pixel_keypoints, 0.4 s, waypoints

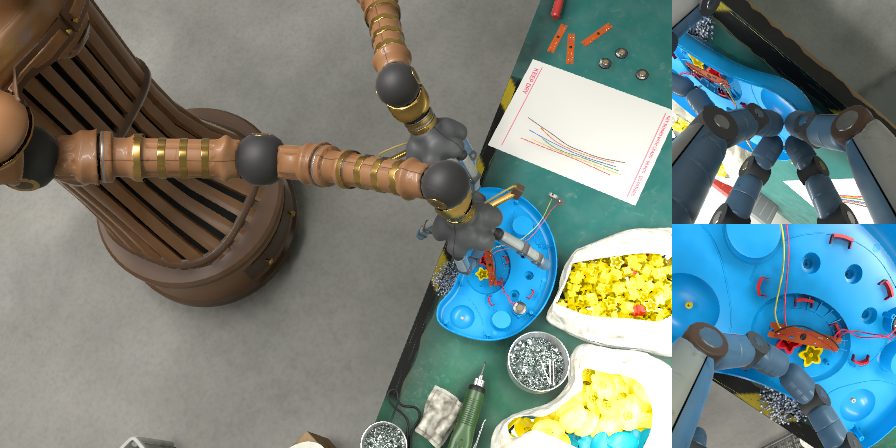R 291 52 1414, 38 42 83, -38 88 -27, 0, tips 0 -8 163, 130 0 169, 0 9 163, -130 0 170. L 265 -70 1448, 53 67 52, -57 -17 80, 10, tips 0 15 179, 15 0 179, 0 -15 179, -15 0 179. Camera 2180, -15 -34 -93

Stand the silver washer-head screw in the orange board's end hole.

R635497511t500503498i500500500m501496497r500500500 L600386500622447498631450502t500500500i500500500m500500500r499500500
